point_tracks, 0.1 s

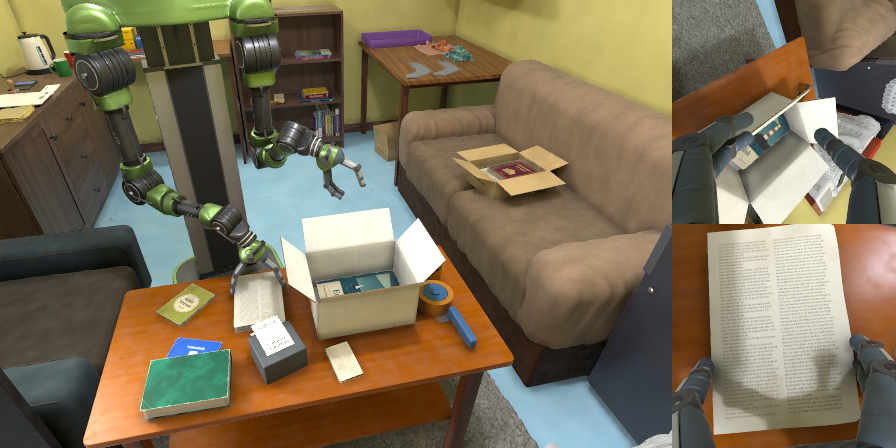R -252 201 1338, 7 98 18, -98 9 -15, 126, tips 0 -83 140, 12 77 144, -12 79 143. L 44 -111 1290, 56 77 31, 77 -33 -55, 67, tips 0 42 146, 12 -41 147, -12 -42 147. Base. Camera 956, -2 -82 -58
0: (252.5, 249.6, 1.317)
1: (279.2, 283.4, 1.350)
2: (232.9, 288.8, 1.327)
3: (0.000, -0.083, 0.140)
4: (0.012, 0.077, 0.144)
5: (-0.012, 0.079, 0.143)
10: (327.3, 155.0, 1.252)
11: (360.5, 181.6, 1.266)
12: (338.4, 192.2, 1.314)
13: (0.000, 0.042, 0.146)
14: (0.012, -0.041, 0.147)
15: (-0.012, -0.042, 0.147)
base: (0.000, 0.000, 0.000)

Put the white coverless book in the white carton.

0: (252.3, 249.9, 1.318)
1: (279.0, 283.7, 1.350)
2: (232.7, 289.0, 1.328)
3: (0.000, -0.054, 0.149)
4: (0.012, 0.055, 0.150)
5: (-0.012, 0.057, 0.150)
10: (327.3, 155.0, 1.252)
11: (360.5, 181.5, 1.266)
12: (338.3, 192.2, 1.314)
13: (0.000, 0.043, 0.146)
14: (0.012, -0.042, 0.146)
